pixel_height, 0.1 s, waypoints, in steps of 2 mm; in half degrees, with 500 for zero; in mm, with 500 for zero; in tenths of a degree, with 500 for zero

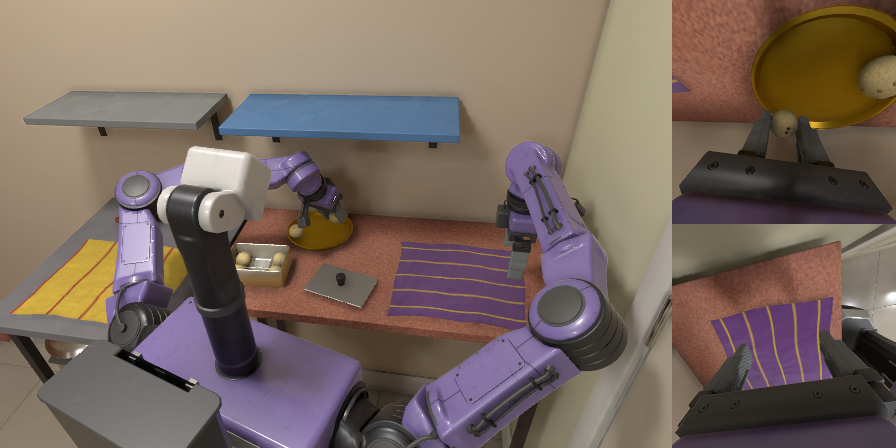R 325 628 721, 0 100 0, -23 0 -97, 94. L -43 682 978, 33 86 39, -83 7 55, 37. Base. Camera 1536, -4 59 81, 100 6 0

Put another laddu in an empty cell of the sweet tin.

R512255454500501500500 L314217439500500500498 B501500500
